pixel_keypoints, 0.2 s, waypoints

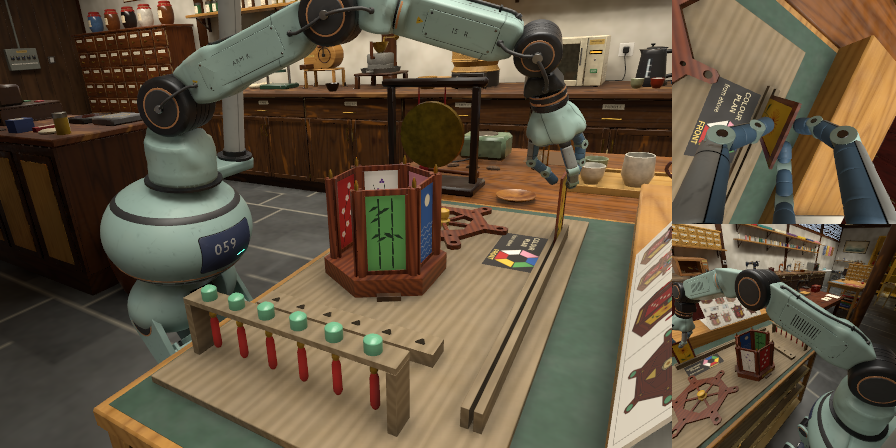R 430 -89 882, 41 78 48, 78 -2 -63, 26, tips 0 -22 147, 18 11 146, -18 11 146. Base. Camera 1212, -6 -93 -36

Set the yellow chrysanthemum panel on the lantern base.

R715344499716429497739426501t500503500i499499500m502499501
